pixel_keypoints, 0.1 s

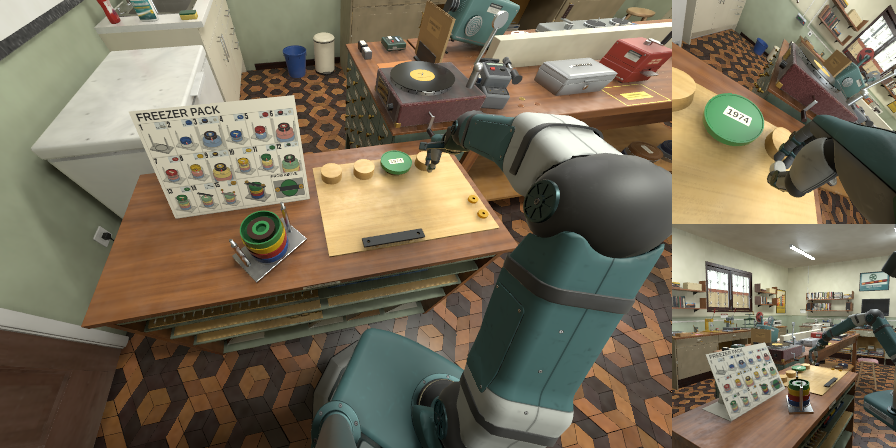R 300 -188 753, 0 56 83, 16 -82 55, 14, tips 15 31 124, 21 60 126, 4 61 125. Base. Head 30 56. Camera 1421, 0 -56 -83

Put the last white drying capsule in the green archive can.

R591357474580411481579405471t501507498i500495499m500497499 B500500500
